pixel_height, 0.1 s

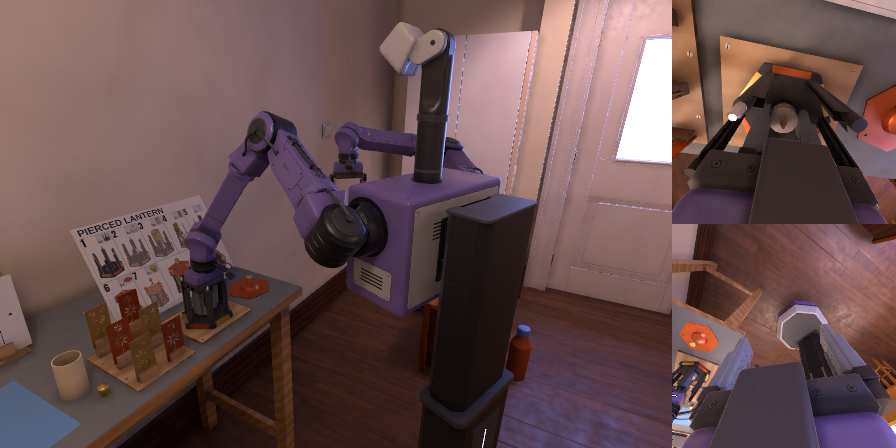R 43 340 1242, 0 100 0, 98 0 20, 94. L -361 565 906, -9 99 5, 50 0 87, 36. Base. Camera 607, 0 33 94, 100 -1 0

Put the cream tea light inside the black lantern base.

R346197267 L205305041500500500494 B500500500
